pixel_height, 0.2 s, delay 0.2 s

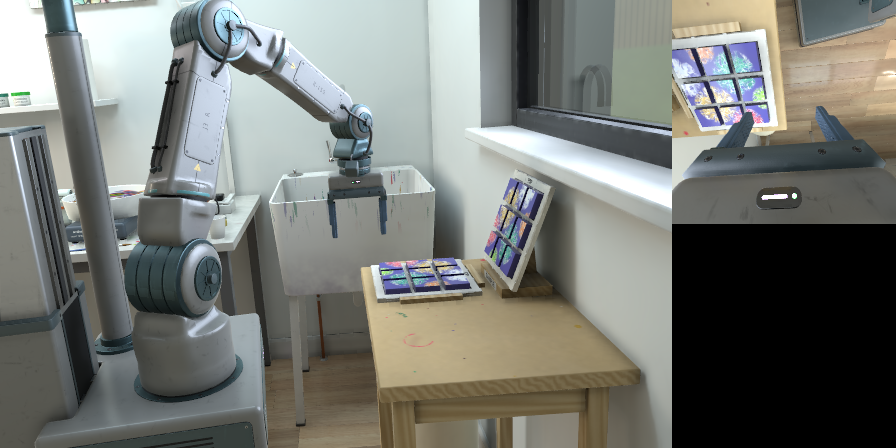R 24 317 1180, 0 100 0, -100 0 -1, 90. Camera 434, -2 25 97, 100 8 0

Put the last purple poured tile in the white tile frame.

R341224136499500500500
